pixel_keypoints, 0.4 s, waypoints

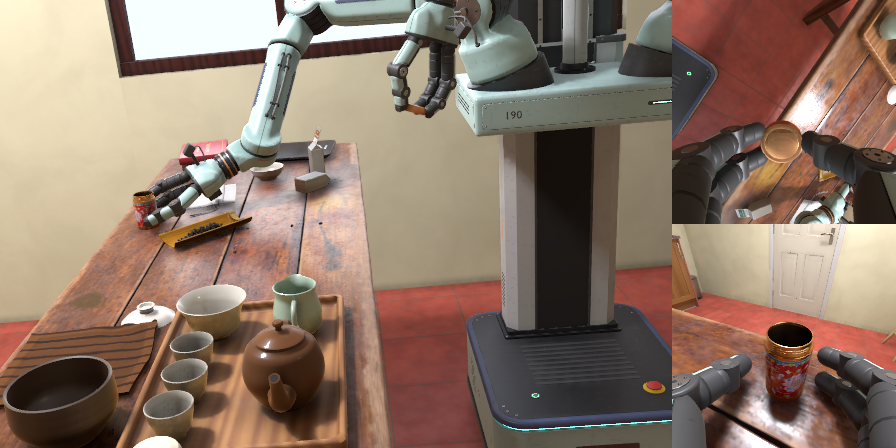R -398 -24 1590, -82 54 -17, -36 -29 89, 72, tips 0 -48 177, 15 46 178, -15 47 179. L 143 -224 1368, -23 95 22, -75 -3 -66, 36, tips 0 29 176, 15 -29 178, -15 -29 178. Camera 507, -9 -94 -34

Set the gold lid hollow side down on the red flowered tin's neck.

R362437500317489503312474497t500506500i500494500m500494500 L593220500569315504583320496t500470488i500525491m500525491
